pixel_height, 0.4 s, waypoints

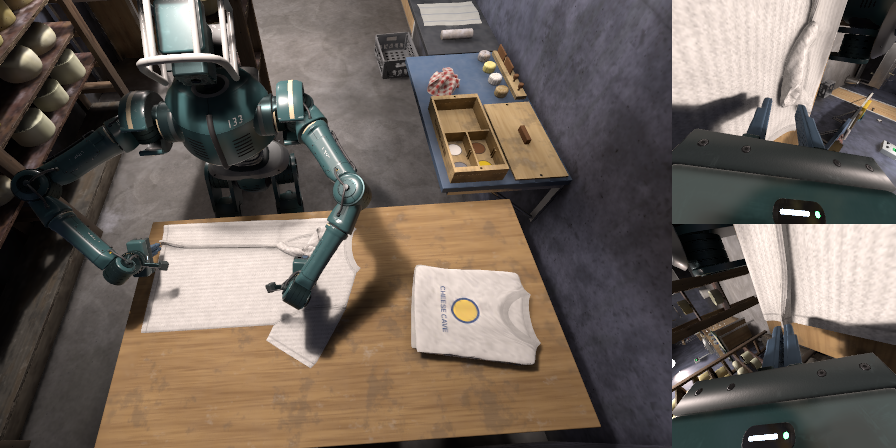R -626 995 527, -5 70 71, 4 71 -70, 3. L -125 989 456, 0 69 72, 5 -72 69, 33. Base. Camera 1060, -2 85 52, 100 3 0

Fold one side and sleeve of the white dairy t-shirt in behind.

R156243064474500498504 L306256071478544519500 B500500500
